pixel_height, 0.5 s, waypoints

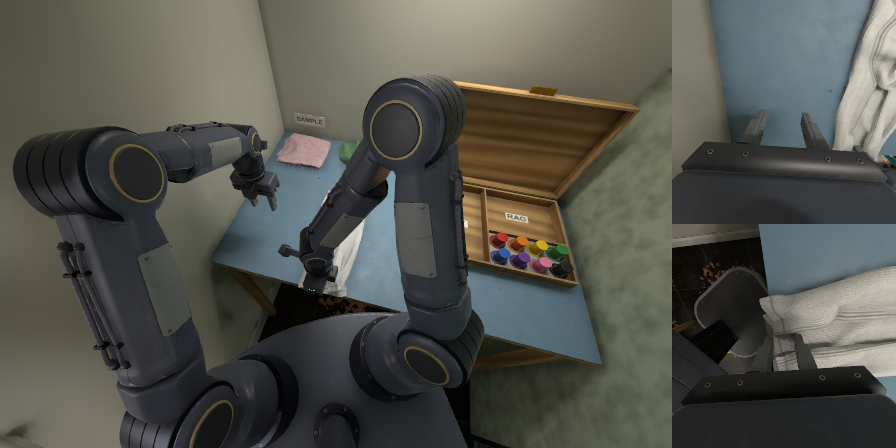R -41 686 244, 0 100 0, 27 0 96, 29. L -209 584 447, 0 100 0, 96 0 -26, 49. Base. Head -15 57. Camera 705, 0 84 54, 100 0 0

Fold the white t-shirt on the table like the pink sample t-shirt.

R320283014500500500492 B500500500 E501500
